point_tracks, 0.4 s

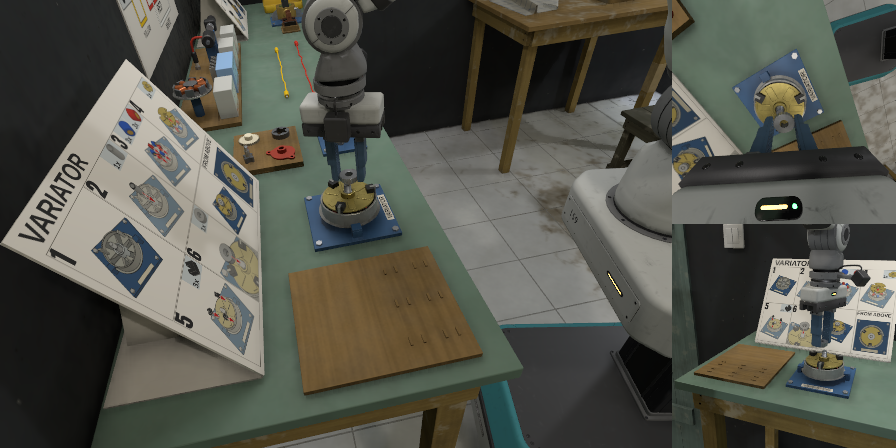R 20 -82 639, 10 75 65, 97 7 -24, 29. Camera 451, -9 -75 -66
0: (340.3, 97.9, 0.561)
1: (332.5, 170.1, 0.645)
2: (363.0, 171.4, 0.634)

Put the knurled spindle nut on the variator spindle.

0: (338.7, 106.8, 0.578)
1: (339.2, 176.7, 0.658)
2: (351.7, 177.0, 0.654)
